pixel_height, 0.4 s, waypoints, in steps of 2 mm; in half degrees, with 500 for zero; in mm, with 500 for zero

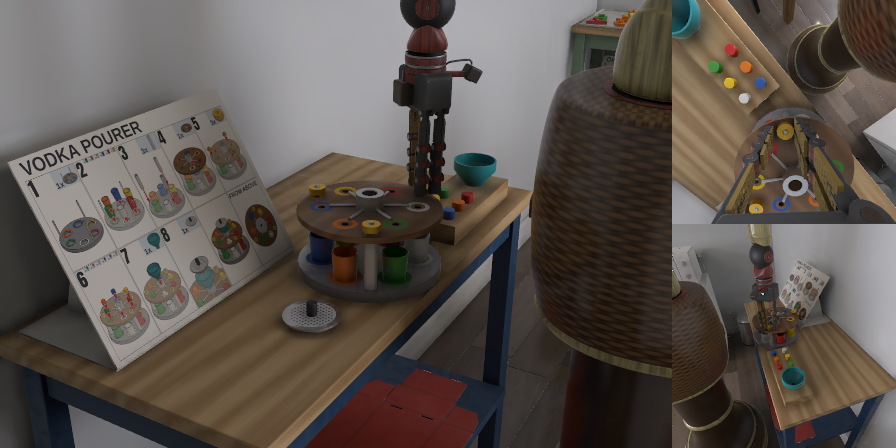R 135 490 1274, 0 100 0, 35 0 -93, 34. Camera 1448, 0 41 91, 100 1 0

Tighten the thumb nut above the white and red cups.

R420177479499394499486
